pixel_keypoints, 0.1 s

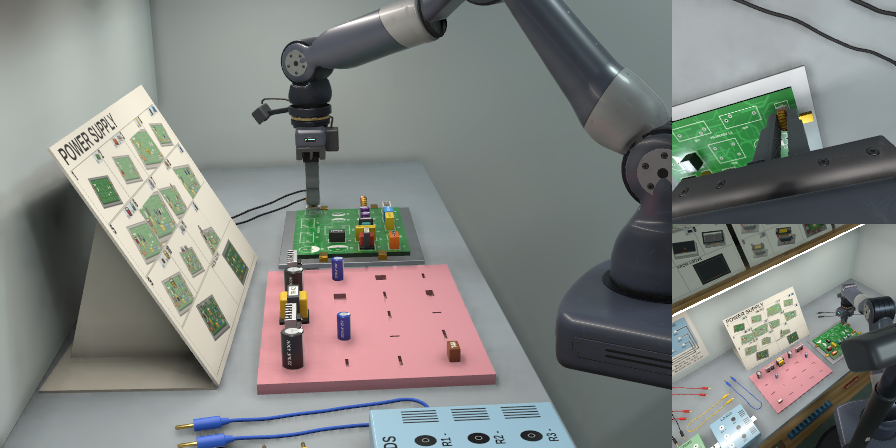R -38 -47 1573, 3 96 28, -1 -28 96, 11. Camera 453, -3 -96 -29

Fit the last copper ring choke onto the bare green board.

R474355501476463504476458497
